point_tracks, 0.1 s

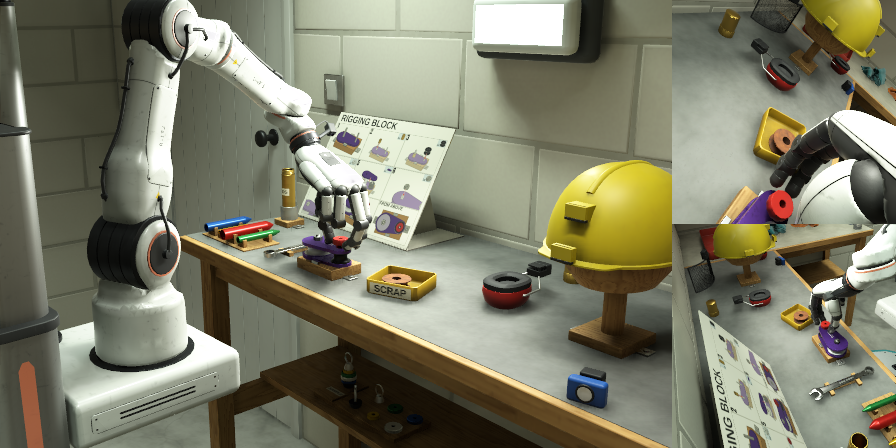R 9 28 1624, -1 97 25, 72 18 -67, 39, tips 21 37 176, 34 97 178, 9 96 178, -14 57 94, -30 55 85. Base. Camera 533, -1 -96 -26
0: (340.1, 179.5, 1.593)
1: (329.4, 234.1, 1.643)
2: (350.1, 239.6, 1.604)
3: (0.021, 0.037, 0.176)
4: (0.034, 0.097, 0.178)
5: (0.009, 0.096, 0.178)
6: (-0.014, 0.057, 0.094)
7: (-0.030, 0.055, 0.085)
base: (0.000, 0.000, 0.000)

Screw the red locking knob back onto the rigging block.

0: (338.5, 178.9, 1.591)
1: (325.3, 235.1, 1.632)
2: (352.3, 237.5, 1.613)
3: (0.021, 0.037, 0.177)
